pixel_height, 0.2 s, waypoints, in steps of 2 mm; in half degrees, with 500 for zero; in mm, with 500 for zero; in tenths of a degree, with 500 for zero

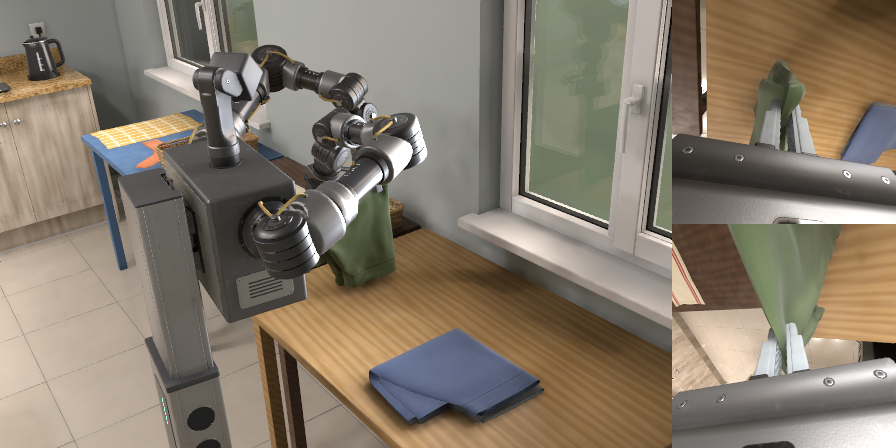R -111 795 1780, -25 90 37, 50 44 -75, 8. L 52 794 1896, 15 99 -7, 55 -14 -82, 9. Base. Camera 1836, -3 43 90, 100 8 0

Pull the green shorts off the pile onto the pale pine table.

R316208520501501501497 L375186521500501500496 B500500500
